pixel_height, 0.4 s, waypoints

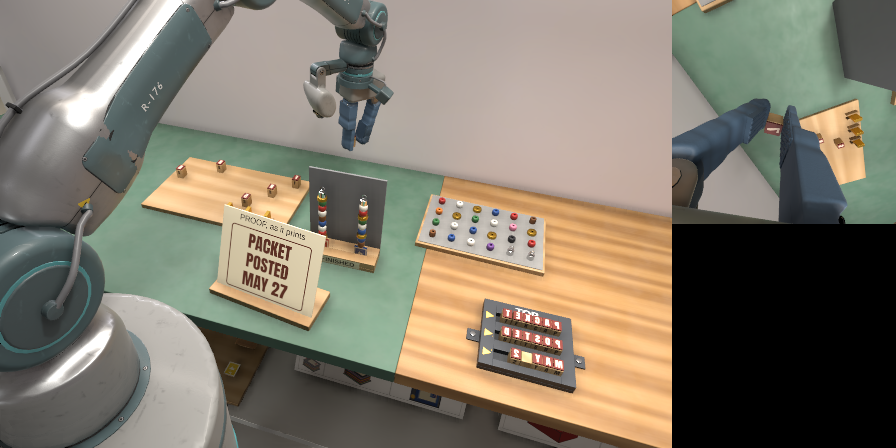R 38 526 886, -5 100 -3, -83 -6 -56, 19. Base. Camera 686, 1 65 76, 100 -2 0

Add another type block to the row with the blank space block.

R372149165498572502496 B500500500
